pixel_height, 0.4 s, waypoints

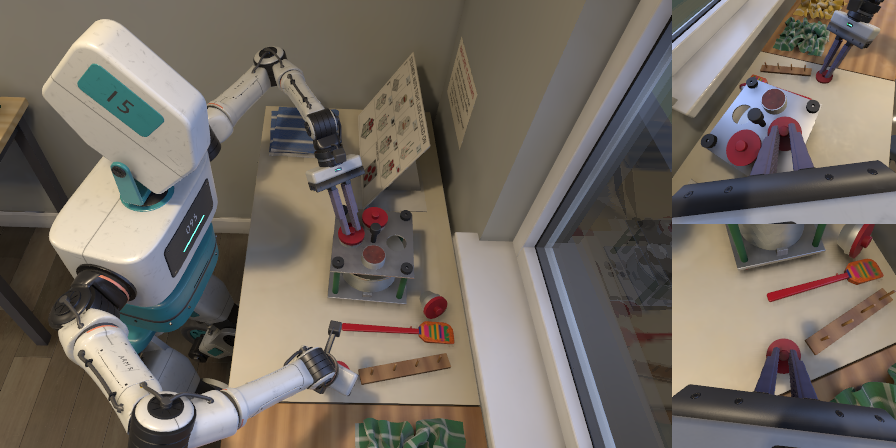R 55 1146 473, 20 91 35, 87 0 -49, 18. L 83 992 779, 31 80 -51, -86 1 -50, 18. Base. Camera 1172, 4 78 62, 100 -5 0

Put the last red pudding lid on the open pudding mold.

R336371025500500500482 L349229169503500503482 B500500500
